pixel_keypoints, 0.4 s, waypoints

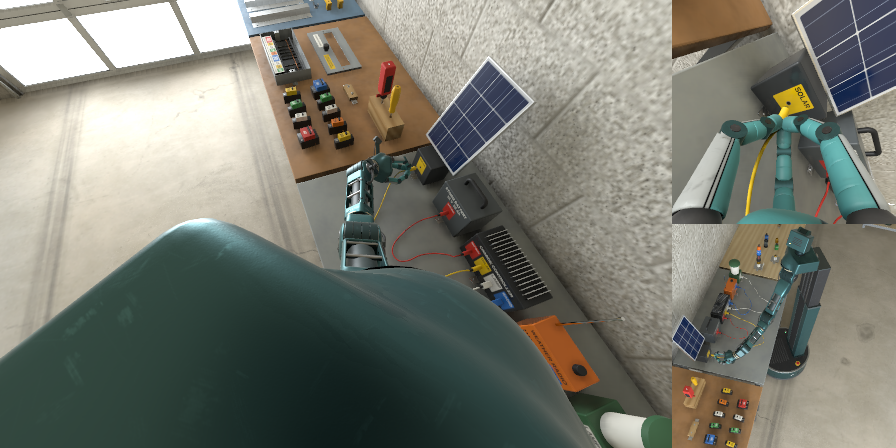R 249 -194 879, 90 -6 44, 41 51 -76, 1, tips 0 -10 152, 5 3 151, -9 5 152. Base. Head 41 64. Camera 769, 0 -44 -90

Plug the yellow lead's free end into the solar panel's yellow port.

R544413501570414497573416506t500504498i498499499m504498497 B500500500
